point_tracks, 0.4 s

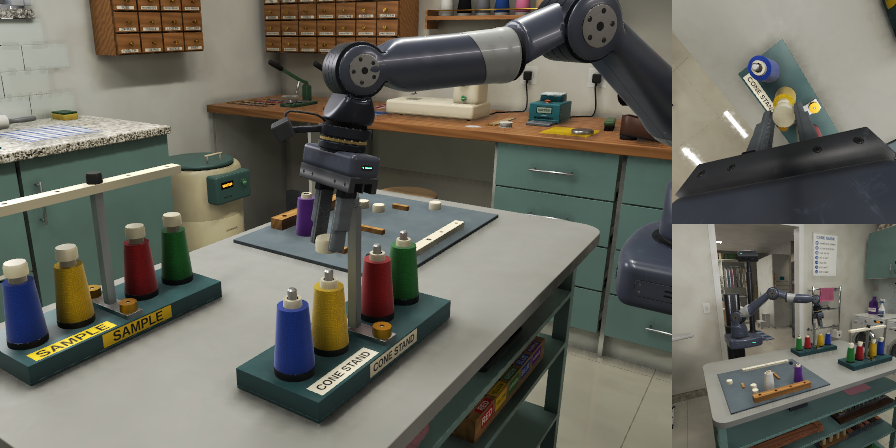R -11 19 846, -16 97 19, -59 -25 77, 31. Base. Camera 1274, -1 -95 -31
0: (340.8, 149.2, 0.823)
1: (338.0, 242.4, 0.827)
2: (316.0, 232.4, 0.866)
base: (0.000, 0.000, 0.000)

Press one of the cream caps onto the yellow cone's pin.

0: (342.0, 158.5, 0.825)
1: (332.3, 248.2, 0.840)
2: (323.7, 244.2, 0.855)
